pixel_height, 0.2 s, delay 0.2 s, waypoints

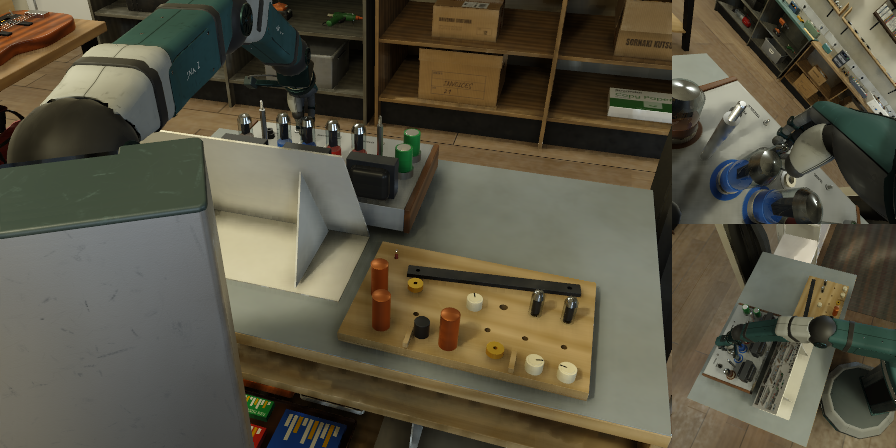R -89 656 1266, 0 100 0, 22 0 98, 11, tips 15 34 123, 25 59 125, 5 61 125. Base. Camera 767, -2 59 81, 100 3 0

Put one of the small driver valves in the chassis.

R303126110500500500508t500495500i500505500m500505500 B500500500
